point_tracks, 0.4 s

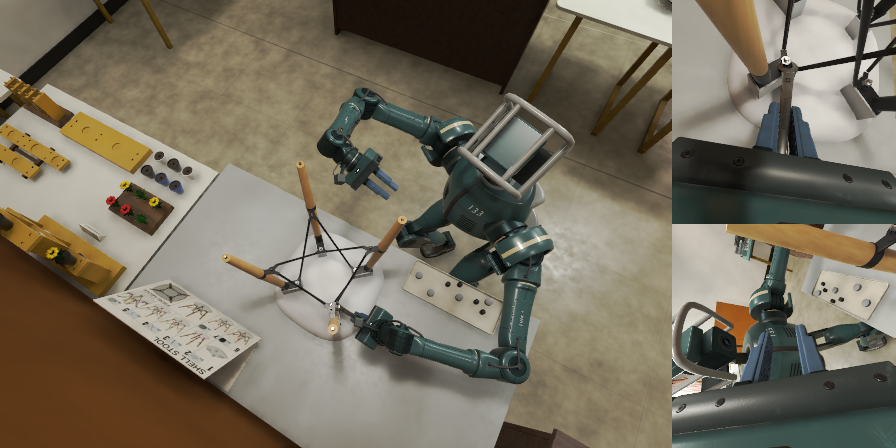R 149 -92 1016, 79 61 11, -53 56 64, 28. L 64 290 1124, -47 -5 88, 55 -79 26, 13. Base. Camera 2003, -6 -40 -91
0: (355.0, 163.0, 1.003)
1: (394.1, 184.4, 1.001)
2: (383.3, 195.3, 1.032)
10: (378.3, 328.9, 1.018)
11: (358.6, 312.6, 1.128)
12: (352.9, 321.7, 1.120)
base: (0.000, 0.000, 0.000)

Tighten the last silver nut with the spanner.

0: (354.9, 163.1, 1.003)
1: (394.0, 184.6, 1.001)
2: (383.2, 195.4, 1.032)
10: (366.6, 342.0, 1.007)
11: (353.1, 321.1, 1.120)
12: (348.0, 325.4, 1.117)
